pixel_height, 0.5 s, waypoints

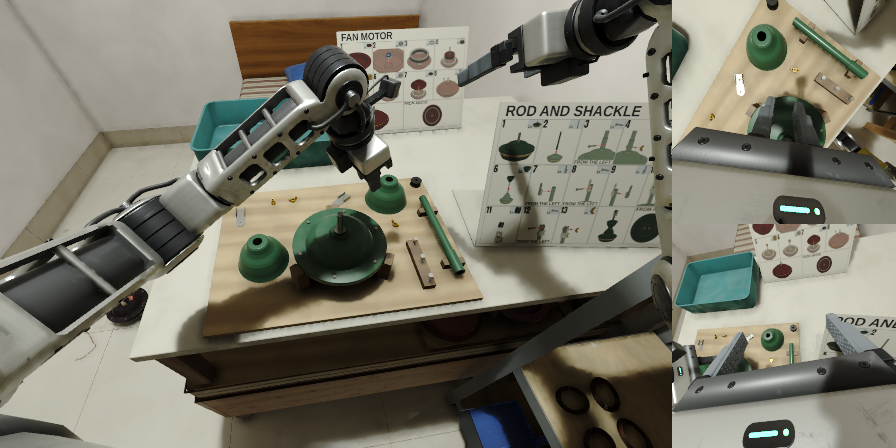R 250 167 453, -22 64 73, 96 0 29, 110. L 60 327 397, 29 92 27, 51 9 -85, 26. Base. Head 8 49. Camera 512, 0 75 66, 100 0 0

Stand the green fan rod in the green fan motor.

R499072345 L420222094474542539500 E499500
